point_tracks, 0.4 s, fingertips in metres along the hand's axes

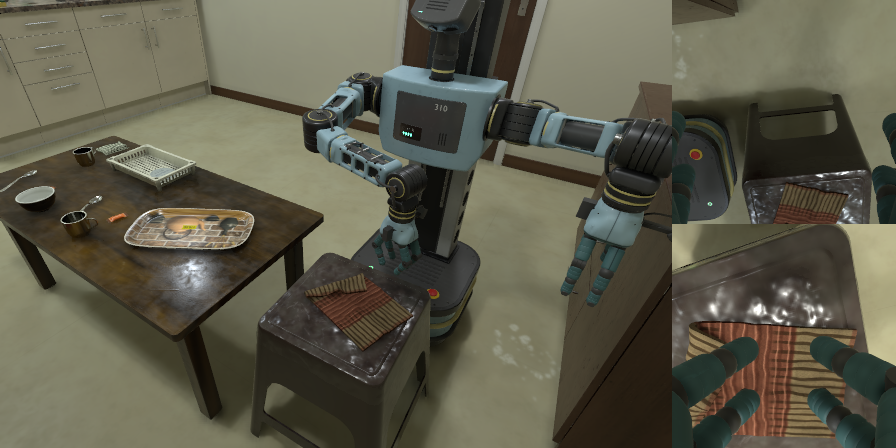R 144 93 940, -2 82 57, 68 43 -60, 29, tips 18 -22 131, 19 23 131, -19 23 131, -19 -24 131. L 422 78 644, -1 82 57, -61 44 -65, 112, tips 19 66 131, 19 -66 131, -19 -66 131, -19 66 131. Camera 705, 1 -82 -57
0: (399.6, 220.8, 0.872)
1: (386.3, 256.3, 0.955)
2: (401.8, 266.2, 0.925)
3 thumb: (0.018, -0.022, 0.131)
4 index: (0.019, 0.023, 0.131)
5 middle: (-0.019, 0.023, 0.131)
6 ring: (-0.019, -0.024, 0.131)
10: (618.2, 209.6, 0.575)
11: (579.2, 291.8, 0.601)
12: (593.9, 250.5, 0.687)
13 thumb: (0.019, 0.066, 0.131)
14 index: (0.019, -0.066, 0.131)
15 middle: (-0.019, -0.066, 0.131)
16 ring: (-0.019, 0.066, 0.131)

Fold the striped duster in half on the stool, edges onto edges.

0: (376.9, 223.7, 0.901)
1: (371.1, 259.3, 0.981)
2: (375.5, 265.9, 0.960)
3 thumb: (0.018, -0.009, 0.127)
4 index: (0.019, 0.003, 0.124)
5 middle: (-0.019, 0.004, 0.124)
6 ring: (-0.019, -0.005, 0.124)
